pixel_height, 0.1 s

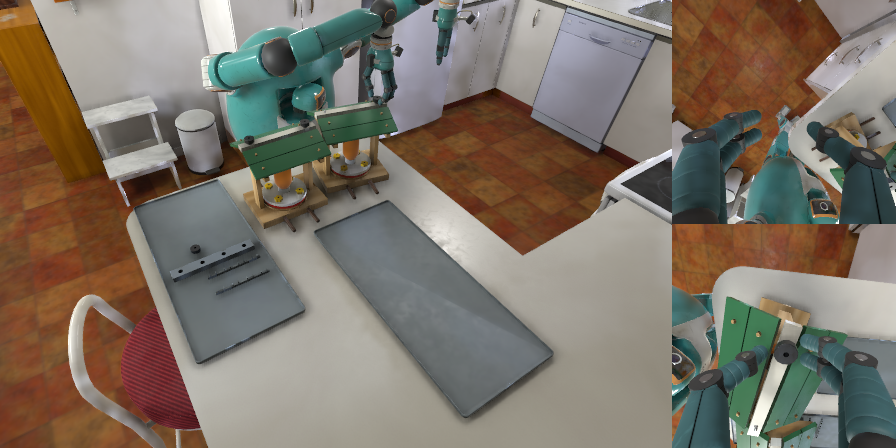R 123 608 1196, 0 100 -1, 65 0 -76, 35, tips 0 -27 145, 12 26 146, -12 26 146. L 335 556 1366, 1 100 0, -29 0 -96, 50, tips 0 34 146, 12 -33 146, -12 -33 146. Base. Camera 874, 0 69 72, 100 0 0

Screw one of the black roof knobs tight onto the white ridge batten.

R376095264500442500500t500500500i500500500m500500500 L440054317500500500501t500500500i500500500m500500500 B500500500
